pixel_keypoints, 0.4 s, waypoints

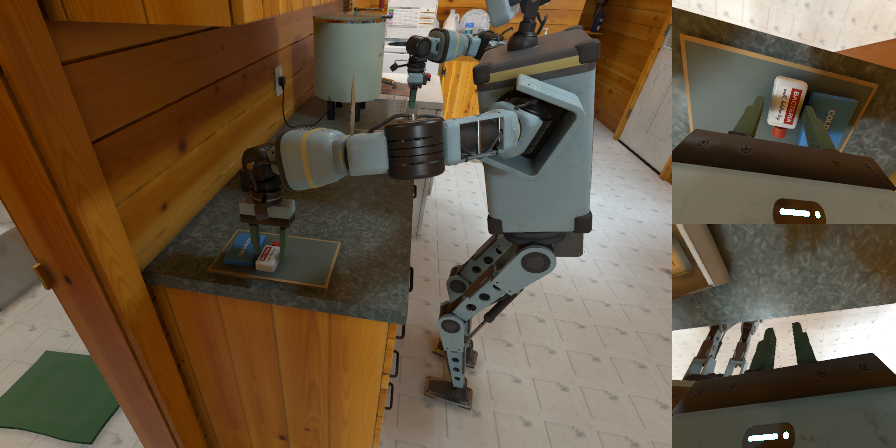R 301 -476 1453, 0 83 56, 10 -55 83, 24. L -151 59 840, -3 90 43, -98 -11 16, 54. Base. Camera 564, 1 -83 -56

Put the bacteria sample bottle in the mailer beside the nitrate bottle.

R578272500 L431475513422544511447548514
